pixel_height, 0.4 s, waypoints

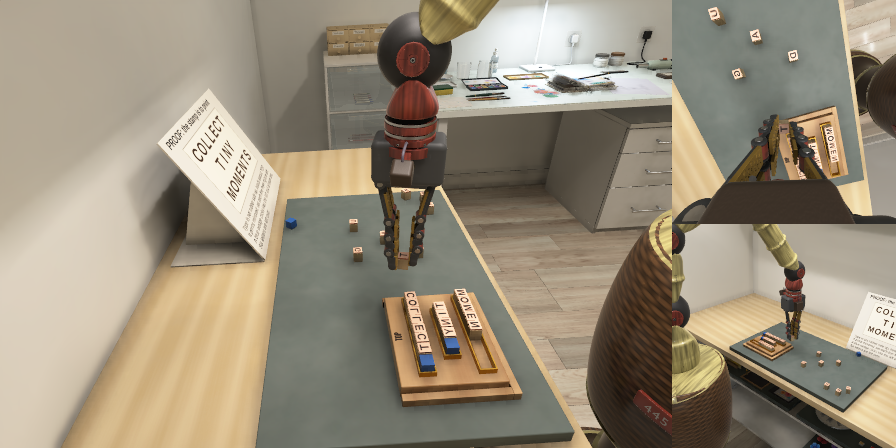R 84 361 500, 0 100 1, 98 0 -20, 15. Camera 472, -2 53 85, 100 5 0

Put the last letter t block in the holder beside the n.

R455298104497482487485
